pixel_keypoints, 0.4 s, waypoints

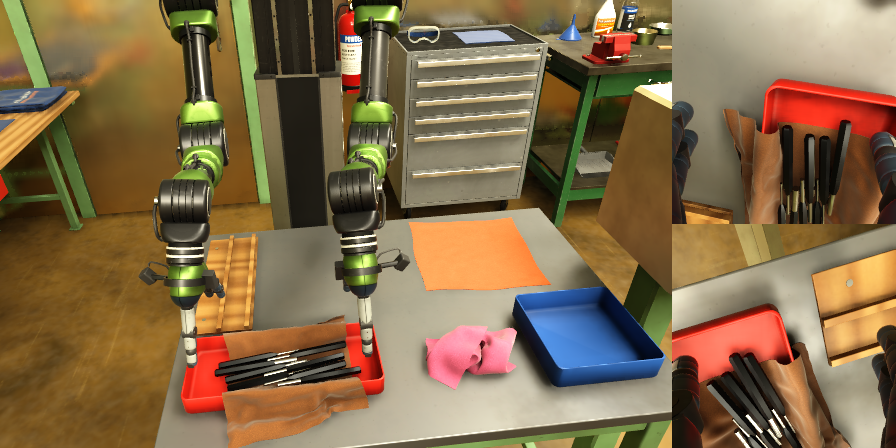R -239 179 897, 4 76 65, 7 -65 75, 126, tips 0 -76 146, 12 76 146, -12 75 147. L 43 163 899, 2 77 64, 14 63 -76, 126, tips 0 76 145, 12 -75 147, -12 -74 147. Base. Camera 1560, -4 -84 -54

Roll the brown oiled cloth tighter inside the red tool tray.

R353582501357698504378605499t500506500i500494501m500494500 L524570507531687509517597503t500494500i500506500m500505500 B500500500
